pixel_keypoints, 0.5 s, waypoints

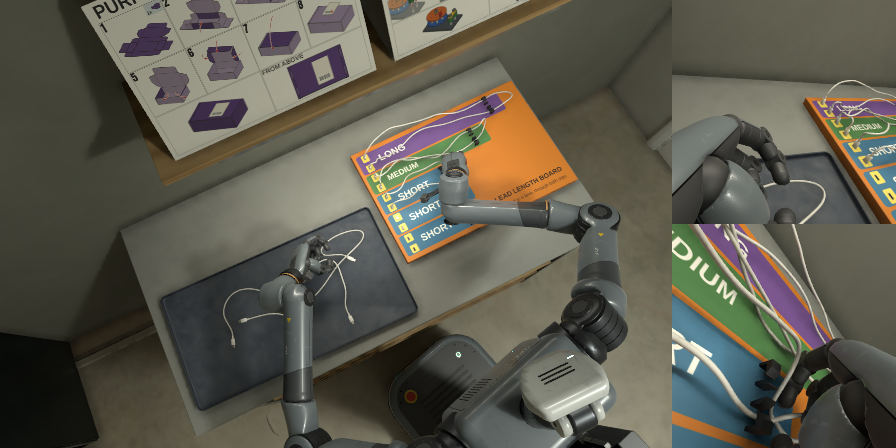R 355 -146 1573, 42 23 88, -11 -95 30, 11, tips 17 27 108, 26 65 109, 6 43 75, -13 40 67. L -16 84 1433, 79 2 62, 33 83 -45, 9, tips 17 -28 107, 26 -65 109, 6 -44 75, -13 -40 67. Base. Camera 1508, -5 -29 -96

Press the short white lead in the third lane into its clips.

R627380444625411454623401453t500503499i500497499m500500500r500500500 Lt500500500i500500500m500500500r500500500 B500500500
